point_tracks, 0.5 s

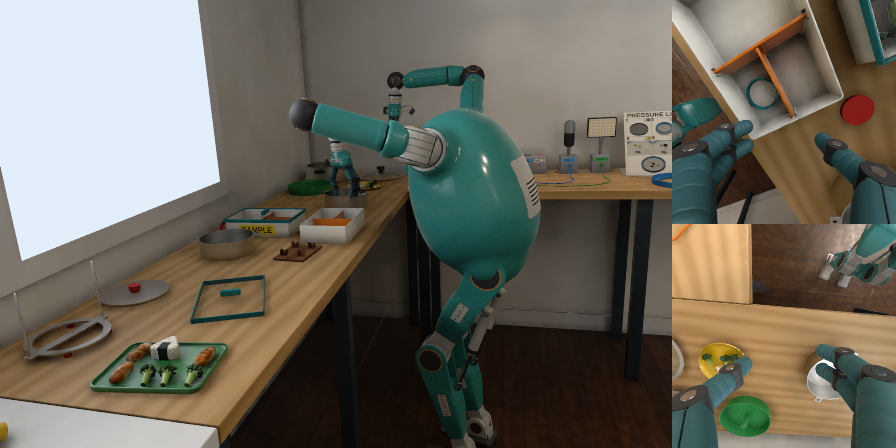R 237 -349 2269, -2 96 27, -16 27 -95, 70, tips 0 -44 146, 12 43 147, -12 43 147. L 30 -110 1918, 12 96 24, -67 -10 74, 67, tips 0 43 146, 12 -41 147, -12 -41 147. Base. Camera 507, -7 -96 -26
0: (393.7, 108.9, 2.237)
1: (393.0, 137.2, 2.312)
2: (391.7, 139.8, 2.227)
3: (0.000, -0.044, 0.146)
4: (0.012, 0.043, 0.147)
5: (-0.012, 0.043, 0.147)
10: (339.7, 157.2, 1.890)
11: (335.2, 190.7, 1.950)
12: (352.2, 192.1, 1.886)
13: (0.000, 0.043, 0.146)
14: (0.012, -0.041, 0.147)
15: (-0.012, -0.041, 0.147)
base: (0.000, 0.000, 0.000)

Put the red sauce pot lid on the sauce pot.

0: (393.5, 108.9, 2.237)
1: (392.9, 137.2, 2.312)
2: (391.6, 139.9, 2.227)
10: (319.3, 159.7, 1.955)
11: (322.3, 190.4, 2.028)
12: (322.3, 195.2, 1.941)
13: (0.000, 0.044, 0.146)
14: (0.012, -0.043, 0.147)
15: (-0.012, -0.043, 0.146)
